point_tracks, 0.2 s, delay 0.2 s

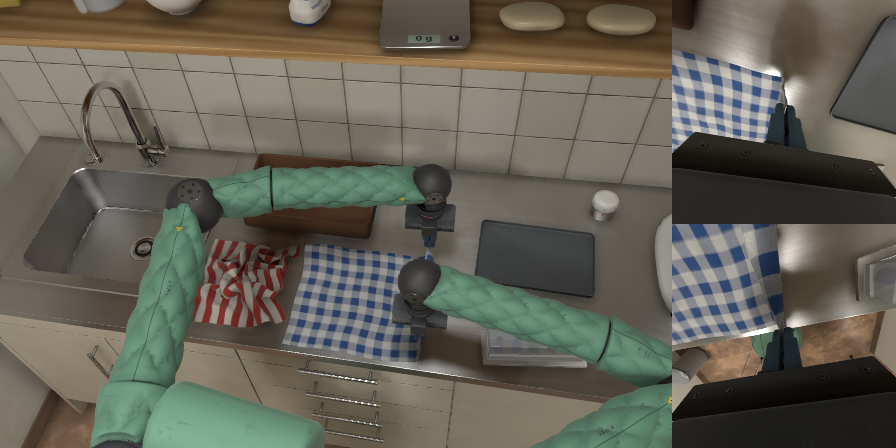R 182 238 1378, 10 61 79, 98 8 -19, 3. L 225 41 1525, 10 60 79, 98 8 -19, 3. Base. Camera 1351, -10 -61 -79
0: (419.4, 304.3, 1.284)
1: (413.8, 332.0, 1.380)
2: (424.4, 333.2, 1.376)
10: (429.4, 209.0, 1.431)
11: (433.5, 240.5, 1.523)
12: (424.0, 239.7, 1.528)
base: (0.000, 0.000, 0.000)

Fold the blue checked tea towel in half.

0: (376.7, 285.9, 1.264)
1: (373.9, 315.5, 1.361)
2: (385.8, 316.7, 1.356)
10: (392.2, 190.8, 1.411)
11: (399.2, 224.1, 1.503)
12: (388.7, 223.3, 1.507)
